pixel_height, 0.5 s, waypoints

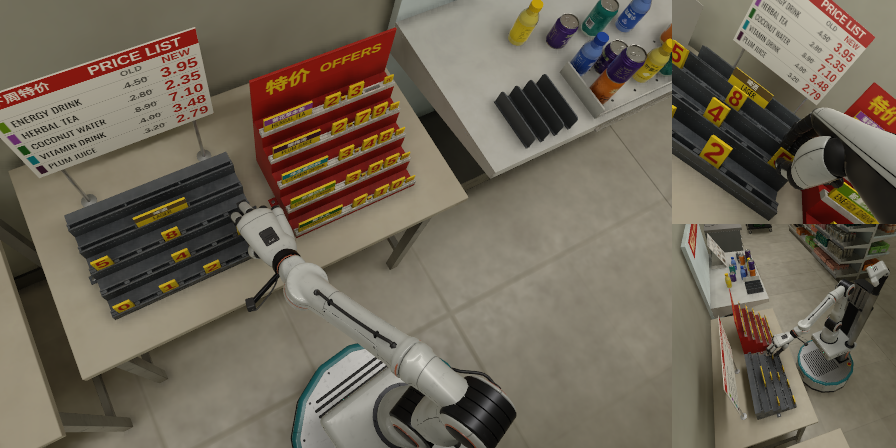R -99 1268 453, -22 92 33, -49 -40 78, 12, tips 24 69 172, 30 104 178, 6 101 178, -13 47 96, -28 47 89. Base. Camera 1353, 9 93 36, 100 -9 0

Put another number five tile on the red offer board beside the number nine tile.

R247233085500500500488t502508496i501491501m499489502r499500500l501500500 B500500500
